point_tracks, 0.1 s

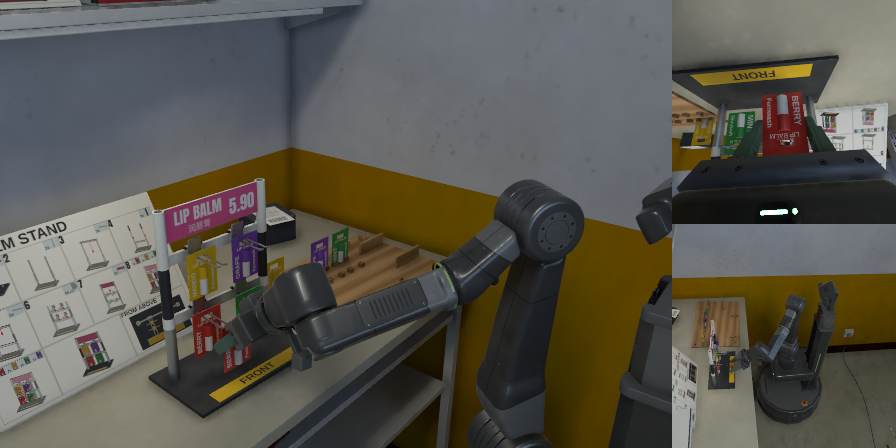R -170 197 1084, -55 44 71, -66 28 -69, 59. Base. Camera 708, 1 -92 -38
0: (269.7, 314.4, 0.999)
1: (253.2, 328.8, 1.111)
2: (217.9, 347.6, 1.057)
base: (0.000, 0.000, 0.000)

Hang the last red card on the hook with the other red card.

0: (266.5, 313.0, 1.005)
1: (249.3, 327.6, 1.116)
2: (215.5, 345.2, 1.063)
